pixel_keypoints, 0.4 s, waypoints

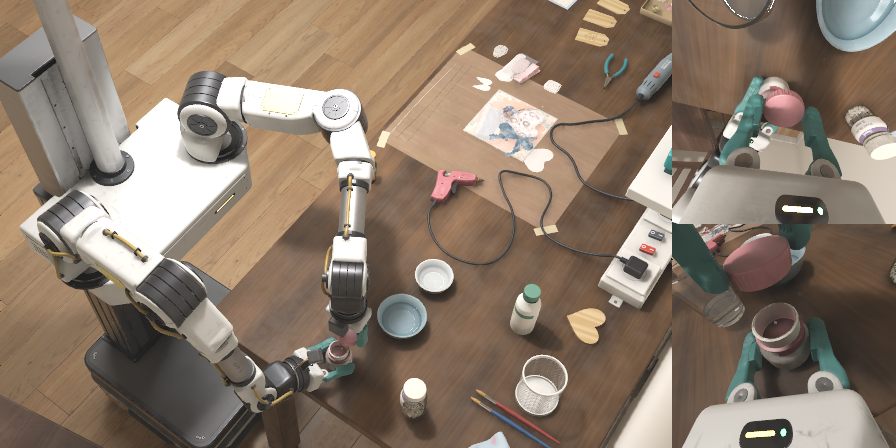R 4 261 1711, 79 -24 57, 55 68 -49, 50. L 25 206 1657, 2 57 82, 84 43 -33, 42. Camera 1573, -2 -57 -82

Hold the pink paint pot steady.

R452726501492678499510714501 L500624497515680499488663496
